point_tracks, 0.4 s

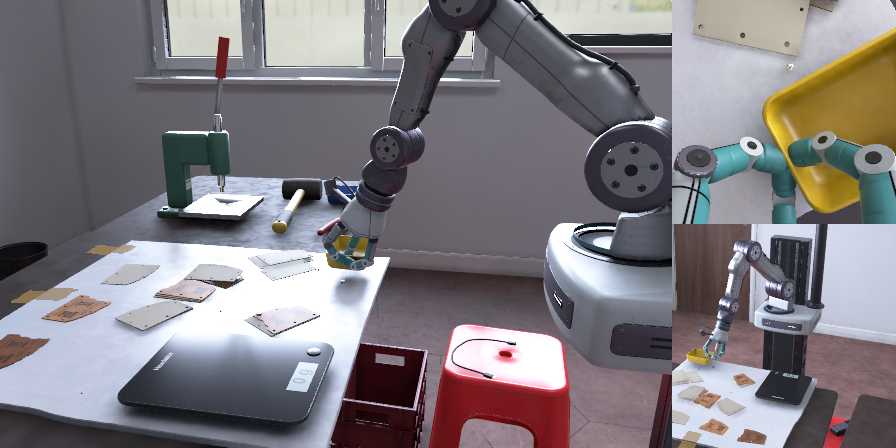R 13 65 970, -34 80 50, 91 16 38, 0, tips 0 -5 110, 9 5 112, -5 3 110. Camera 389, 0 -95 -30
0: (369.5, 204.0, 0.910)
1: (337.4, 260.8, 0.966)
2: (348.3, 262.3, 0.974)
3: (0.000, -0.005, 0.110)
4: (0.009, 0.005, 0.112)
5: (-0.005, 0.003, 0.110)

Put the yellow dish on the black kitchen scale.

0: (369.5, 202.5, 0.909)
1: (337.5, 259.5, 0.965)
2: (348.2, 261.0, 0.972)
3: (0.000, 0.001, 0.104)
4: (-0.007, -0.003, 0.100)
5: (0.006, -0.004, 0.100)
